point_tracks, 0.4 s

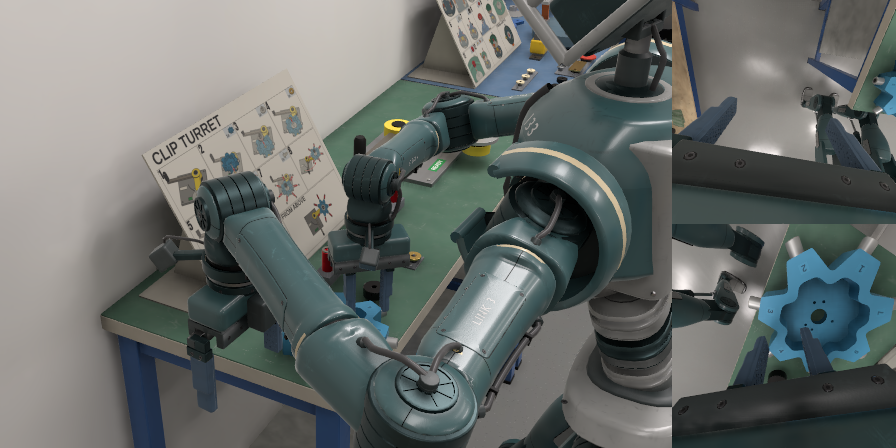R 47 119 1268, 0 86 50, -98 10 -17, 40. L -106 162 955, -1 86 50, 53 -42 74, 110. Base. Camera 798, 1 -87 -50
0: (367.9, 233.6, 1.207)
1: (386.2, 300.3, 1.273)
2: (346.9, 305.2, 1.263)
10: (236.0, 278.6, 0.894)
11: (274.4, 337.4, 1.003)
12: (203.4, 400.9, 0.907)
base: (0.000, 0.000, 0.000)

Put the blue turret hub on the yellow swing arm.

0: (371.1, 252.7, 1.220)
1: (389.1, 317.9, 1.286)
2: (350.1, 322.6, 1.276)
10: (236.0, 278.9, 0.894)
11: (274.4, 337.7, 1.003)
12: (203.5, 401.2, 0.907)
